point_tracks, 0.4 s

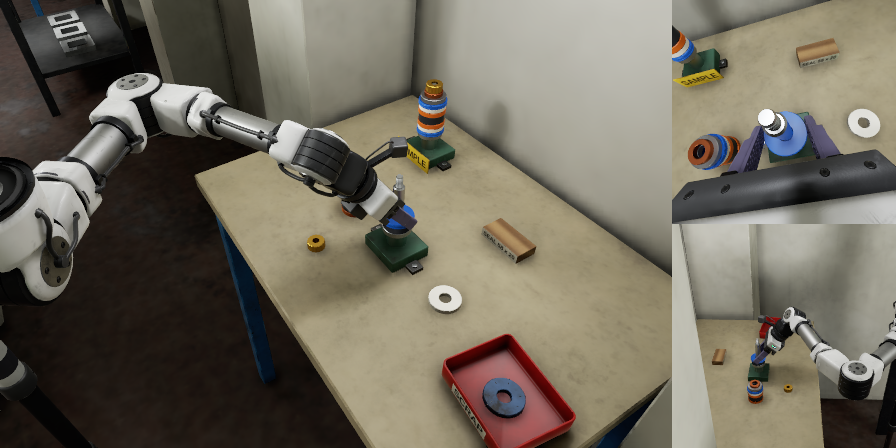R 107 -22 912, 57 32 75, 51 58 -64, 56. Base. Camera 716, -4 -72 -69
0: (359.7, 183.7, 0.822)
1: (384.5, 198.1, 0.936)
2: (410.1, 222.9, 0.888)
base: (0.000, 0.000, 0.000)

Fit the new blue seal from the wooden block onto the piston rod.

0: (360.6, 193.9, 0.837)
1: (385.8, 208.9, 0.949)
2: (407.7, 230.5, 0.907)
